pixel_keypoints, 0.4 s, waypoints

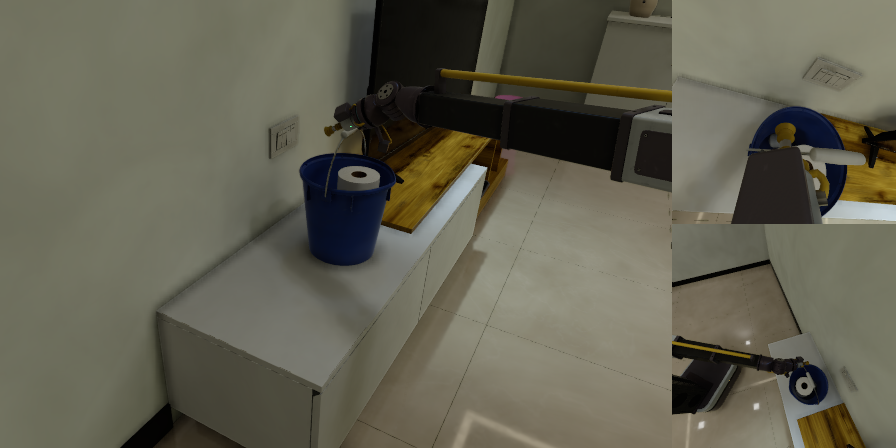R -20 -220 1245, -76 24 60, 18 -82 55, 40. Camera 793, 6 -87 -49

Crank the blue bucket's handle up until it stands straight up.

R532306475487350476493323477
